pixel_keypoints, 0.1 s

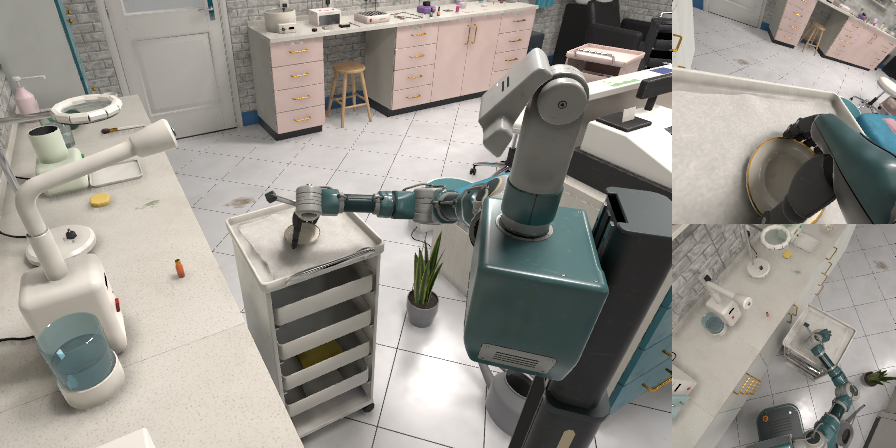R -115 24 1348, -21 76 61, 10 -61 79, 96, tips 16 -15 121, 21 100 125, 4 100 125, -13 100 121, -27 96 107. Camera 1610, -1 -82 -57

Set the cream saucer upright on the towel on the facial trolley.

R468463500t499494496i500514494m500514496r500514495l499514491
